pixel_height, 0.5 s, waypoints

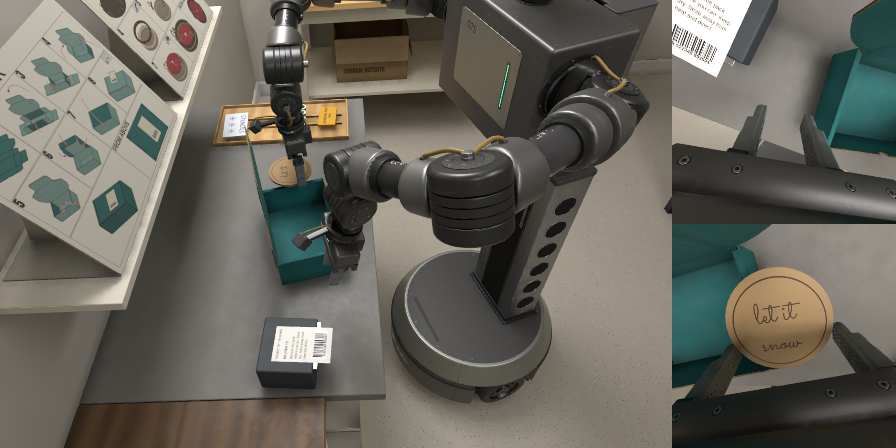R -147 826 945, 1 100 0, -23 0 97, 106. L -56 801 594, -22 98 3, -24 -8 97, 40. Base. Camera 943, -4 74 67, 100 6 0

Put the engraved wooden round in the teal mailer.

R308198107500500500498 L331269143500500500500 B500500500
